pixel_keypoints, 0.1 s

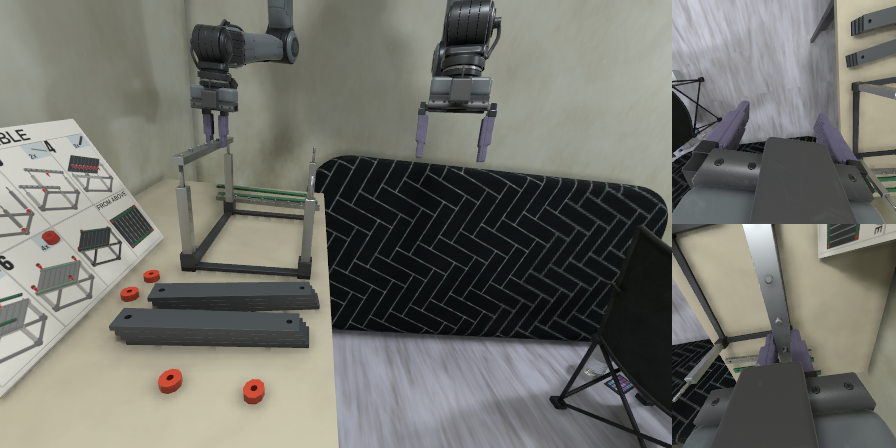R -293 -203 741, -11 91 39, -99 -8 -10, 21. L 204 -127 542, -8 98 19, -95 -13 28, 94. Base. Camera 381, 12 -91 -40

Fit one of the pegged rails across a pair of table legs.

R379306507385385508377384510 L622287500 B500500500
